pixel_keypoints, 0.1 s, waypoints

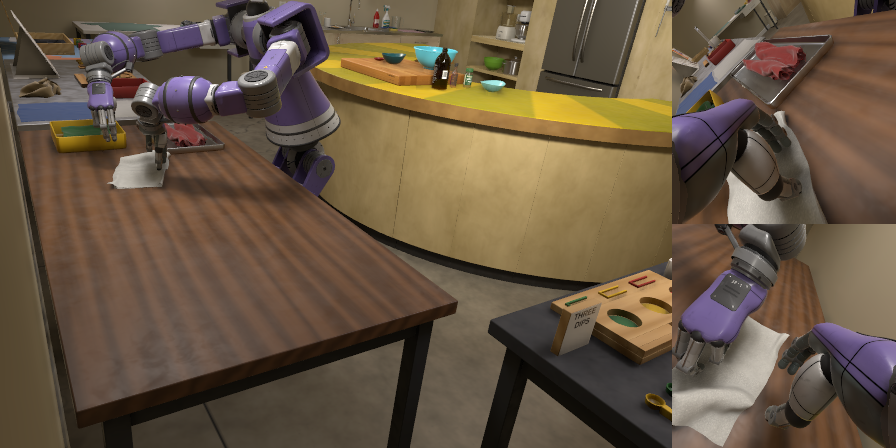R -622 -252 1488, 2 90 43, 25 42 -88, 51, tips 15 14 124, 23 80 125, 6 80 125, -10 40 66. L -500 -176 1519, -11 91 41, 22 42 -88, 43, tips 15 -18 124, 24 -76 125, 7 -76 125, -10 -40 66. Base. Camera 1409, 8 -91 -41

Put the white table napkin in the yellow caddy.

R268298501279359498276369503t500500500i500500500m500500500r500500500 L324347501323415498325403503t500500500i500500500m500500500r500500500 B500500500
